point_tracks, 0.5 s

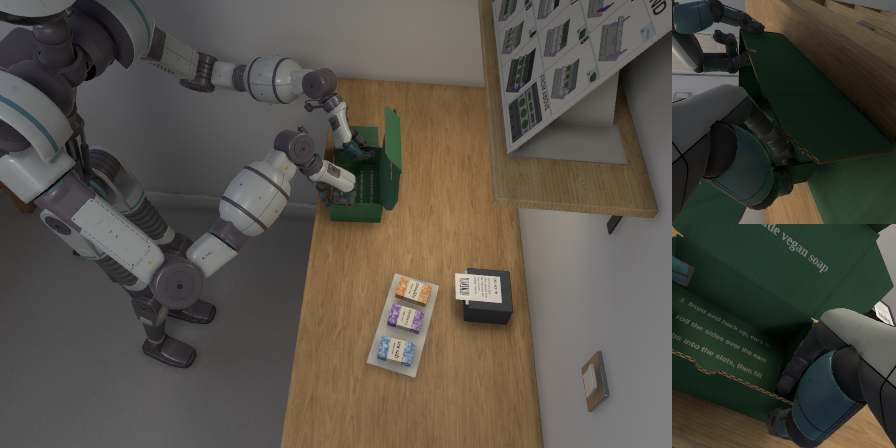R 4 -59 1648, -3 62 78, 99 15 -8, 11, tips 22 32 152, 25 71 150, 8 55 90. L 94 -219 1776, 75 43 51, 8 -81 58, 0, tips 17 -47 152, 34 -62 153, 6 -66 154. Base. Camera 2220, 0 -59 -81
0: (338.1, 173.5, 1.554)
1: (331.2, 201.6, 1.649)
2: (341.8, 203.2, 1.647)
3: (0.022, 0.032, 0.152)
4: (0.025, 0.071, 0.150)
5: (0.008, 0.055, 0.090)
10: (336.5, 131.6, 1.716)
11: (365.8, 149.2, 1.782)
12: (365.5, 154.0, 1.771)
13: (0.017, -0.047, 0.152)
14: (0.034, -0.062, 0.153)
15: (0.006, -0.066, 0.154)
base: (0.000, 0.000, 0.000)

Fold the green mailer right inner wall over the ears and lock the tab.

0: (338.7, 173.8, 1.554)
1: (329.4, 201.5, 1.650)
2: (344.7, 203.8, 1.647)
3: (0.021, 0.027, 0.154)
4: (0.022, 0.088, 0.154)
5: (0.008, 0.054, 0.094)
10: (337.2, 132.1, 1.717)
11: (366.5, 149.6, 1.784)
12: (366.2, 154.4, 1.772)
13: (0.026, -0.080, 0.137)
14: (0.029, -0.045, 0.144)
15: (0.007, -0.052, 0.147)
